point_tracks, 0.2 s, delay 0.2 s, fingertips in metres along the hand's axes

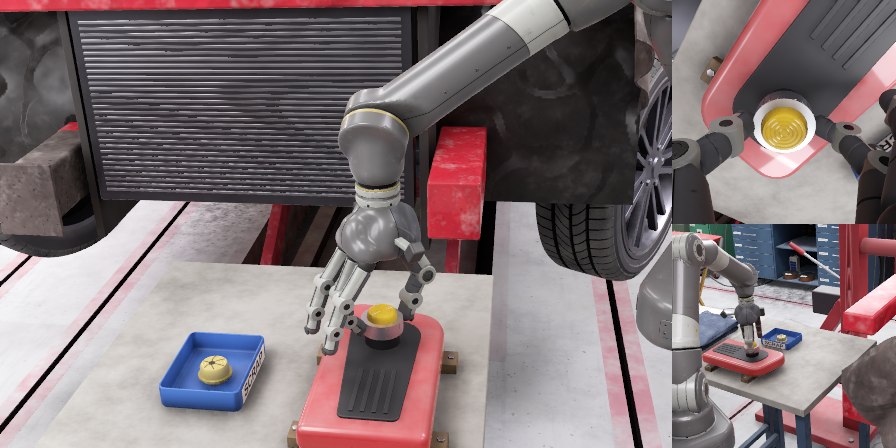R 66 128 1257, 5 90 42, -91 22 -36, 52, tips 0 -38 175, 30 95 176, 0 36 178, -30 95 176. Camera 761, -5 -90 -43
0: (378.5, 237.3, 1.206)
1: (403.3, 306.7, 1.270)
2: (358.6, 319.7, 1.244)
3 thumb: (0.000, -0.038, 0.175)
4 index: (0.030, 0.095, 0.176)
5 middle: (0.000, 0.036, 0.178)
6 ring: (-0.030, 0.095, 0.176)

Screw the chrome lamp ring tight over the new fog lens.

0: (378.6, 237.2, 1.207)
1: (400.1, 316.4, 1.247)
2: (362.5, 309.7, 1.269)
3 thumb: (0.000, -0.016, 0.169)
5 middle: (0.000, 0.001, 0.166)
